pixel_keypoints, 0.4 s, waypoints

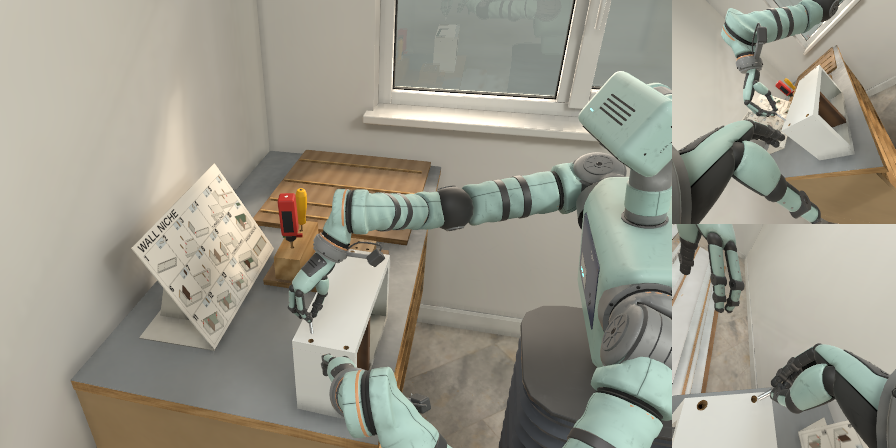R -45 162 999, 2 85 53, -85 29 -43, 0, tips 12 34 103, 20 46 105, 5 45 104. L 9 267 859, -8 70 71, 34 69 -64, 81, tips 12 10 103, 20 -89 104, 5 -90 106. Base. Camera 912, -2 -85 -52

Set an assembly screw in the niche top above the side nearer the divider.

R471555505479633504469639504t501505499i499497499m500498499 L512694501516800501494714501t500500500i500500500m500501500 B500500500
